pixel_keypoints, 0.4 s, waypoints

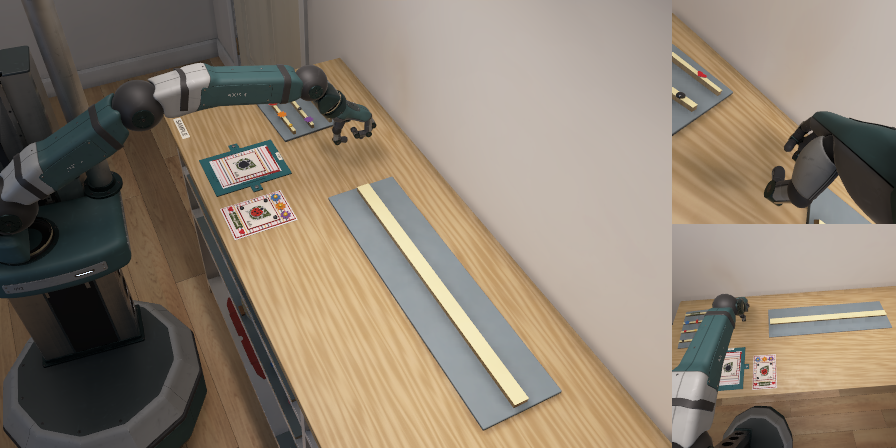R 42 -199 1575, -1 69 73, 92 -27 27, 16, tips 17 25 106, 17 69 108, 6 44 74. Base. Camera 1063, 0 -68 -73

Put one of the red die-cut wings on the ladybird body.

R518315501507378500524372501t500500500i500501501m500500500 B414493592
